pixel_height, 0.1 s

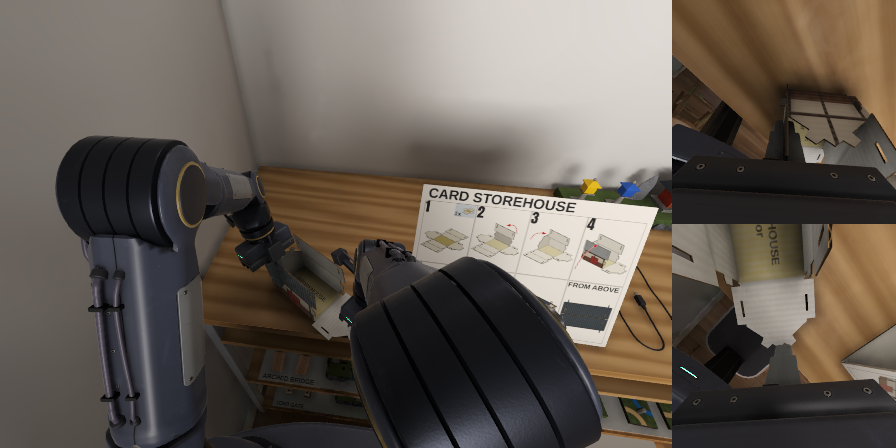R 56 605 299, -6 100 6, 69 0 72, 0. L -125 592 398, 24 94 -24, 69 1 73, 2. Base. Camera 654, 0 72 69, 100 0 0

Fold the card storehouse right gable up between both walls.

R364334039493500493500 L279278061500501500498 B500500500
